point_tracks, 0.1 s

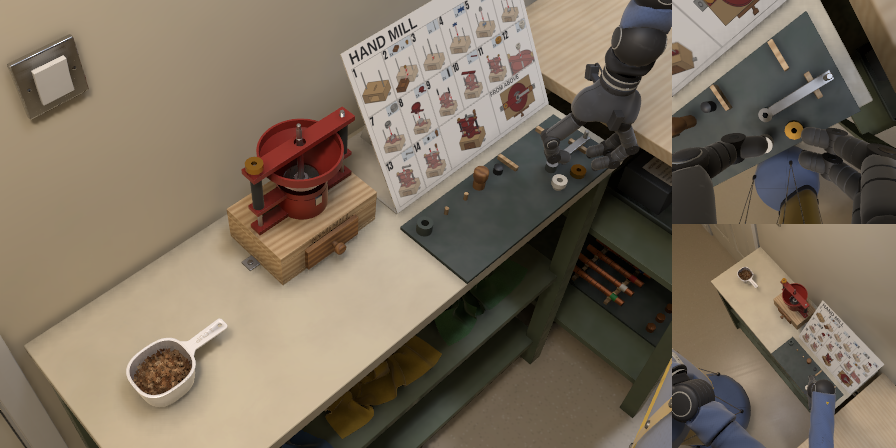R 427 -111 1435, -13 63 76, 99 -1 17, 36, tips 0 -30 159, 15 29 160, -15 29 160. Base. Camera 1095, 0 -63 -78
0: (602.5, 109.8, 1.344)
1: (561.9, 160.0, 1.431)
2: (591.8, 160.2, 1.440)
3: (0.000, -0.030, 0.159)
4: (0.015, 0.029, 0.160)
5: (-0.015, 0.029, 0.160)
base: (0.000, 0.000, 0.000)

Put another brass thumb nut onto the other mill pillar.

0: (606.2, 109.5, 1.346)
1: (566.0, 159.8, 1.433)
2: (595.9, 159.8, 1.442)
5: (-0.015, 0.030, 0.160)
